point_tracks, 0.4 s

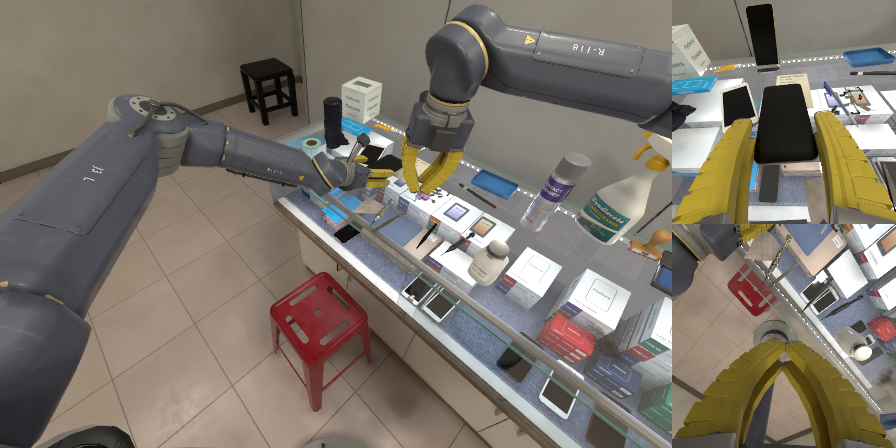R 163 -76 572, -6 67 74, 99 11 -3, 0. L 116 -158 858, 63 -18 76, 72 51 -48, 75. Camera 1484, 0 -68 -73
0: (436.6, 129.1, 0.484)
1: (412.4, 184.1, 0.572)
2: (422.5, 185.2, 0.572)
10: (350.4, 171.2, 0.768)
11: (387.2, 176.4, 0.836)
12: (362.1, 162.8, 0.881)

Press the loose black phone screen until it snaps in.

0: (436.5, 129.1, 0.484)
1: (412.2, 184.1, 0.572)
2: (422.6, 185.3, 0.572)
10: (362.4, 165.2, 0.787)
11: (395.5, 170.6, 0.858)
12: (374.9, 159.4, 0.897)
